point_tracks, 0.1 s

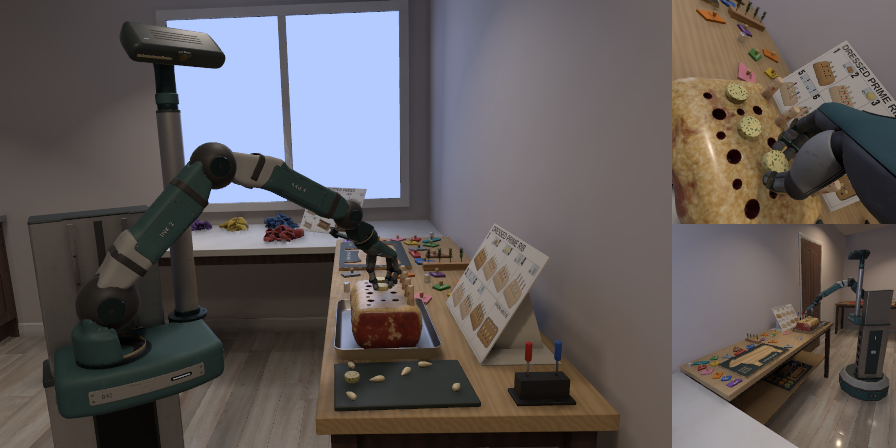R 126 163 1302, 4 98 19, 86 -13 50, 25, tips 15 26 124, 24 66 125, 6 66 125. Base. Camera 559, -3 -98 -19
0: (380.7, 239.9, 1.279)
1: (374.8, 284.4, 1.291)
2: (388.1, 281.3, 1.313)
3: (0.015, 0.026, 0.124)
4: (0.024, 0.066, 0.125)
5: (0.006, 0.066, 0.125)
base: (0.000, 0.000, 0.000)

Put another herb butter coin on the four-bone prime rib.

0: (380.9, 244.3, 1.282)
1: (377.1, 288.2, 1.297)
2: (386.1, 286.1, 1.312)
3: (0.016, 0.039, 0.121)
4: (0.023, 0.060, 0.124)
5: (0.006, 0.059, 0.123)
